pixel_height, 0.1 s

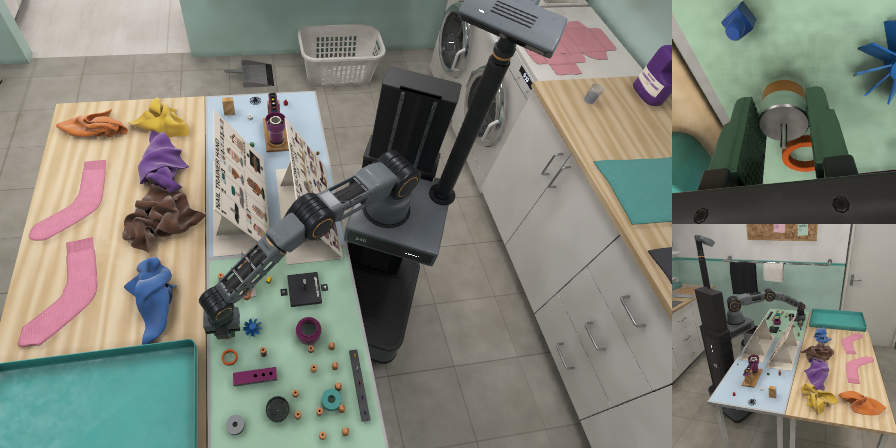R -233 1311 495, -1 100 0, 99 1 13, 31. Base. Camera 1347, 6 83 56, 100 -7 0

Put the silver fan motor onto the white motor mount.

R224327049500500500492 B500500500
